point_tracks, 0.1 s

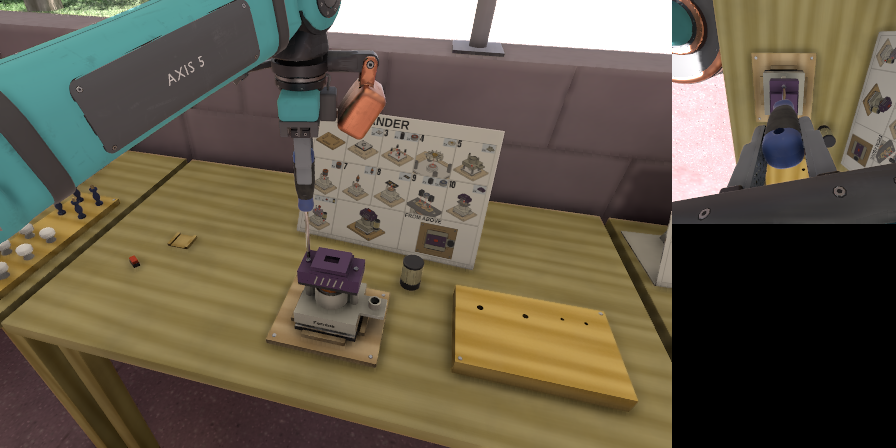R -44 -80 562, 0 80 60, 1 -60 80, 31. Camera 1434, 1 -80 -60
0: (300.1, 83.4, 0.490)
1: (303.0, 176.4, 0.542)
2: (305.6, 159.2, 0.583)

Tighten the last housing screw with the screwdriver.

0: (300.1, 82.6, 0.490)
1: (312.2, 172.5, 0.549)
2: (296.5, 161.1, 0.576)
